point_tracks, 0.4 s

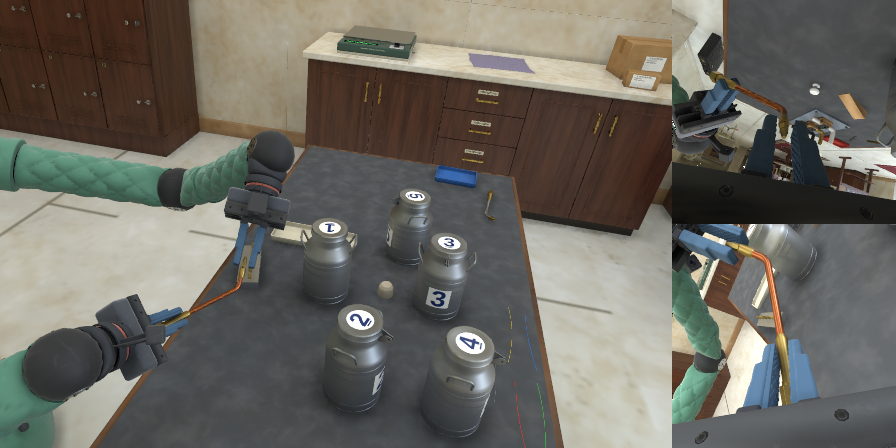R -265 158 810, 38 -9 92, 47 88 -11, 11. L -161 64 866, -19 94 -27, 97 22 11, 16. Base. Camera 1563, 7 -84 -54
0: (118.0, 341.0, 0.699)
1: (171.0, 310.0, 0.812)
2: (179.1, 326.6, 0.808)
10: (259.6, 196.0, 0.898)
11: (254.1, 261.1, 0.868)
12: (234.2, 256.7, 0.864)
base: (0.000, 0.000, 0.000)

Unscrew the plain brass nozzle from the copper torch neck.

0: (118.0, 340.9, 0.699)
1: (172.4, 312.6, 0.811)
2: (177.7, 323.6, 0.809)
10: (259.9, 196.2, 0.899)
11: (251.2, 259.3, 0.855)
12: (237.5, 258.7, 0.876)
